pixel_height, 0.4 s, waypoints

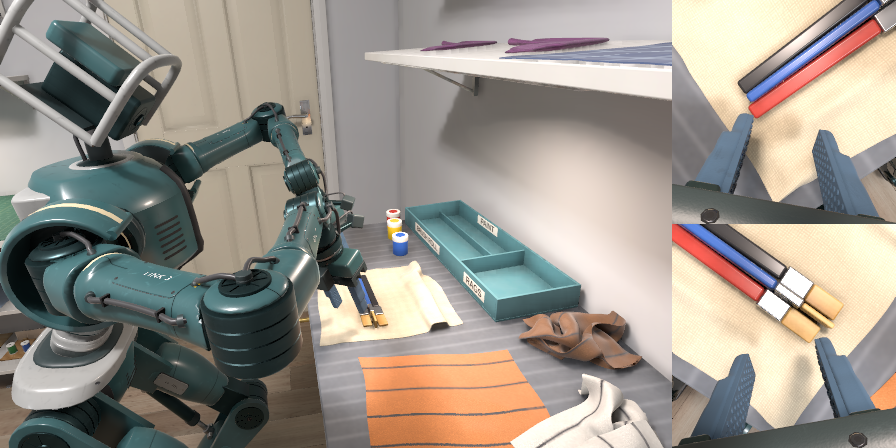R -9 446 680, 26 95 18, 82 -12 -56, 47. L -27 449 837, 30 95 -10, -64 13 -76, 47. Base. Camera 498, -3 39 92, 100 7 0

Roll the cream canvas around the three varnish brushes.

R340305052511530492499 L331263050491469490496 B500500500
